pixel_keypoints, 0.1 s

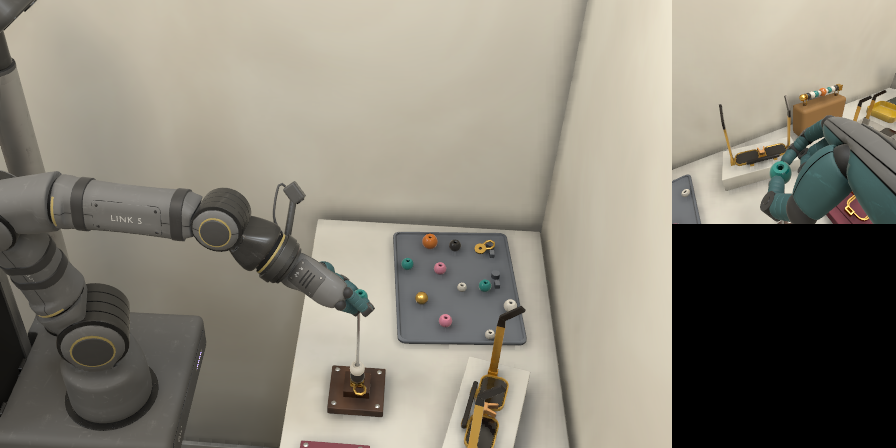R 35 99 1137, 60 30 74, 53 55 -65, 8, tips 14 24 90, 15 53 92, 5 38 53. Base. Camera 1824, 0 -76 -65

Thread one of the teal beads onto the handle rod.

R468584507520611504529625509t501505498i501494497m500500501 B500500500
